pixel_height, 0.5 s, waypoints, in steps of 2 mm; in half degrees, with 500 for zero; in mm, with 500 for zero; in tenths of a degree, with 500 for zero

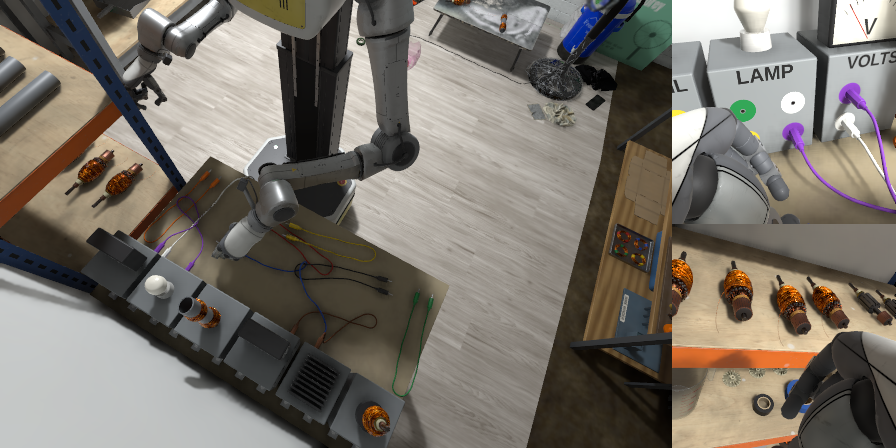R -510 874 756, 9 98 -19, -90 0 -44, 13, tips 16 30 122, 18 72 124, 7 47 80, -11 44 71. L -231 870 312, -47 85 24, 46 0 89, 5, tips 17 -36 122, 19 -66 124, 7 -47 80, -11 -43 71. Base. Camera 1720, 7 92 39, 100 -8 0

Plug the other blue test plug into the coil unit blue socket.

R151105423500500500501t500499500i500500500m500500499r500500499 L224246402499501500502t500501501i500499501m500500500r500500500 B500500500
